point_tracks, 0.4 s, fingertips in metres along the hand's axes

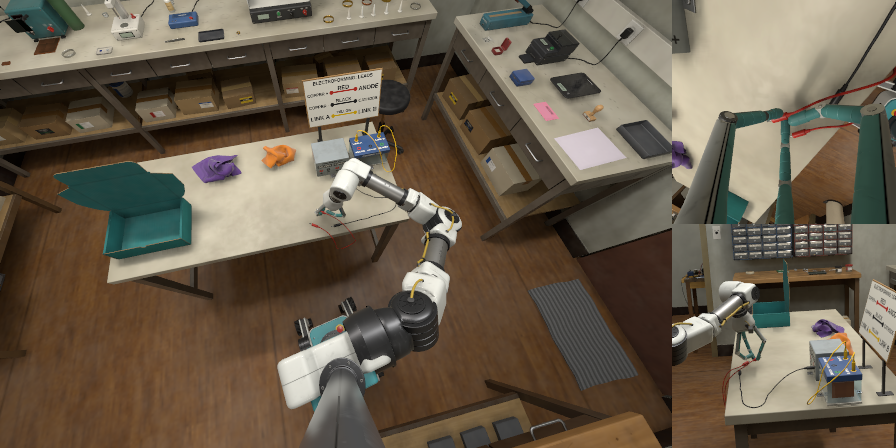R -55 -54 1070, -28 24 93, 4 97 -24, 9, tips 0 -8 199, 12 7 167, -9 8 201. Base. Camera 1820, 0 -40 -92
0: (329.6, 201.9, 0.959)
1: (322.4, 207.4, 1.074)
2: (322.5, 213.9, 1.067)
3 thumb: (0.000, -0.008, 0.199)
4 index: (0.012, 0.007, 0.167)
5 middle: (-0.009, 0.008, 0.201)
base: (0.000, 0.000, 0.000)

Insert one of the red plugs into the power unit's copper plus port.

0: (331.0, 185.6, 0.955)
1: (331.6, 190.9, 1.075)
2: (330.0, 195.1, 1.073)
3 thumb: (0.000, 0.003, 0.195)
5 middle: (0.004, -0.008, 0.194)
